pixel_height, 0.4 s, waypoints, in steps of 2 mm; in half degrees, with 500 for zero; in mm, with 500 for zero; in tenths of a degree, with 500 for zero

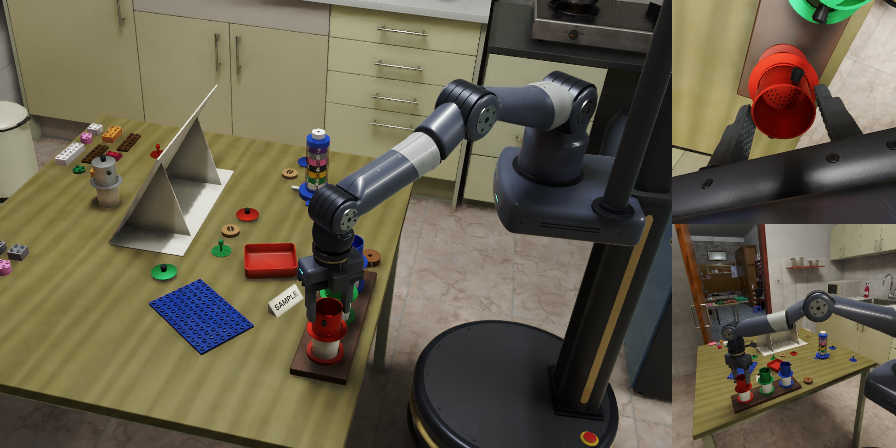R 35 907 1037, 0 100 0, 91 0 42, 59. Base. Camera 1813, 3 57 82, 100 -5 0

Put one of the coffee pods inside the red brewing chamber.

R327306456500500500510 B500500500
